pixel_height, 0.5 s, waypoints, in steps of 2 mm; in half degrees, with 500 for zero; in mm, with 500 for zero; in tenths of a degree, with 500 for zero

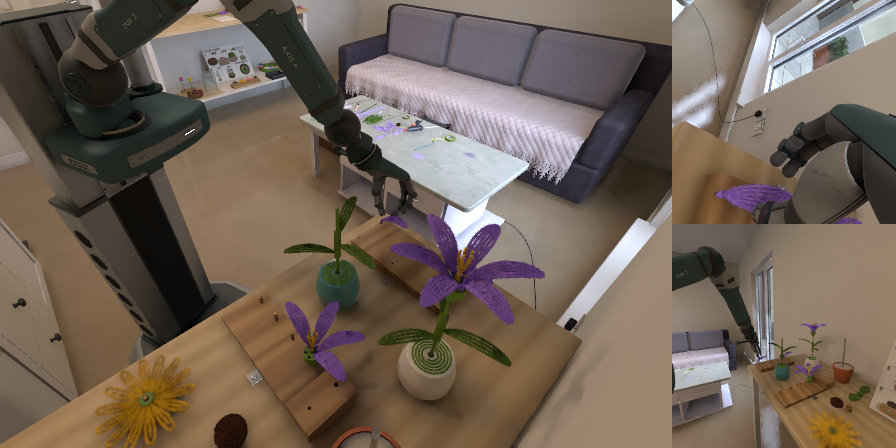R 132 524 647, 8 95 -29, 96 0 27, 36, tips 14 22 125, 24 73 125, 6 73 126. Base. Camera 1443, -1 66 75, 100 1 0

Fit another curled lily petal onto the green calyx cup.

R386217453499503499501t500500500i500500500m500500500 B500500500
